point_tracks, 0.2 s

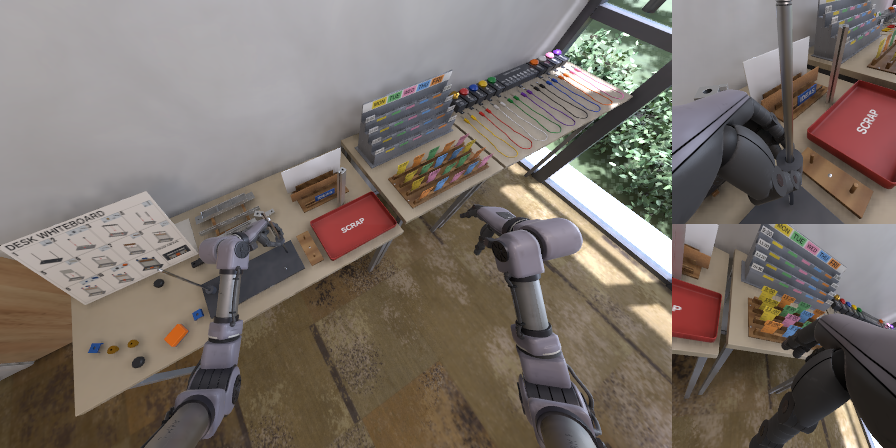R 400 25 659, 0 45 89, 0 -89 45, 96, tips 15 -12 123, 26 105 124, 5 106 125, -16 106 122, -40 102 103. L -205 50 797, 53 38 76, -1 89 -45, 22, tips 15 -27 124, 22 -64 126, 5 -63 125, -12 -43 56, -28 -40 51. Base. Head 0 63. Camera 891, 0 -45 -89
0: (497.2, 210.9, 0.552)
1: (476.6, 250.1, 0.632)
2: (465.7, 214.2, 0.685)
3: (0.015, -0.012, 0.123)
4: (0.026, 0.105, 0.124)
5: (0.005, 0.106, 0.125)
6: (-0.016, 0.106, 0.122)
7: (-0.040, 0.102, 0.103)
10: (249.9, 224.3, 0.706)
11: (276.7, 242.6, 0.788)
12: (278.1, 231.8, 0.807)
13: (0.015, -0.027, 0.124)
14: (0.022, -0.064, 0.126)
15: (0.005, -0.063, 0.125)
16: (-0.012, -0.043, 0.056)
17: (-0.028, -0.040, 0.051)
base: (0.000, 0.000, 0.000)
head: (0.000, 1.100)

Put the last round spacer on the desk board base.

0: (497.2, 210.9, 0.552)
1: (476.6, 250.0, 0.632)
2: (465.7, 214.2, 0.685)
10: (253.4, 229.0, 0.737)
11: (279.1, 244.2, 0.822)
12: (279.9, 237.4, 0.834)
13: (0.019, -0.053, 0.114)
14: (0.021, -0.049, 0.120)
15: (0.005, -0.050, 0.119)
16: (-0.012, -0.042, 0.056)
